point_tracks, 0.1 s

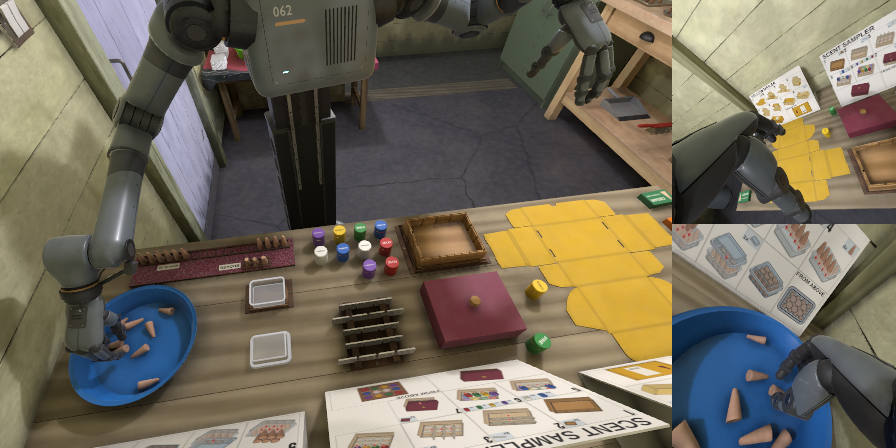R -467 258 681, 1 61 79, 1 79 -61, 8, tips 17 29 123, 25 64 125, 6 44 75, -13 40 67. L 443 -280 636, 1 63 78, -50 -67 55, 96, tips 17 13 122, 29 -106 123, 6 -107 125, -18 -107 121. Base. Camera 1551, -1 -62 -78
0: (80.1, 323.6, 0.585)
1: (119.2, 336.9, 0.689)
2: (113.8, 350.5, 0.672)
3: (0.017, 0.029, 0.123)
4: (0.025, 0.064, 0.125)
5: (0.006, 0.044, 0.075)
6: (-0.013, 0.040, 0.067)
10: (594.5, 14.2, 0.542)
11: (532.5, 70.8, 0.667)
12: (584.0, 95.7, 0.604)
13: (0.017, 0.013, 0.122)
14: (0.029, -0.106, 0.123)
15: (0.006, -0.107, 0.125)
16: (-0.018, -0.107, 0.121)
base: (0.000, 0.000, 0.000)

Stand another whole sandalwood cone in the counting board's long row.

0: (83.6, 325.6, 0.592)
1: (121.8, 338.5, 0.696)
2: (116.5, 352.1, 0.679)
4: (0.025, 0.065, 0.125)
10: (594.5, 14.2, 0.543)
11: (532.5, 70.7, 0.668)
12: (584.1, 95.6, 0.604)
